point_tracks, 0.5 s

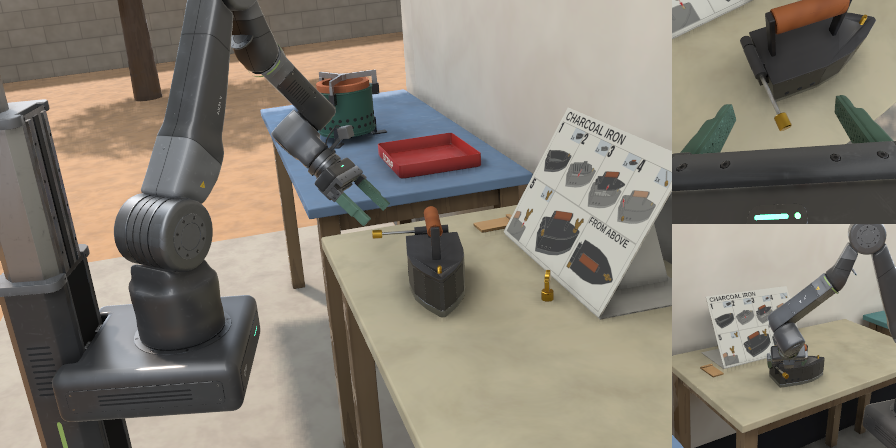R 75 -27 1546, 72 69 -10, -38 28 -88, 106. Camera 1469, -10 -93 -36
0: (329.6, 168.8, 1.558)
1: (382.5, 201.7, 1.602)
2: (361.1, 218.0, 1.491)

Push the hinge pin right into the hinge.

0: (359.1, 154.1, 1.561)
1: (410.6, 195.8, 1.568)
2: (359.1, 217.3, 1.519)
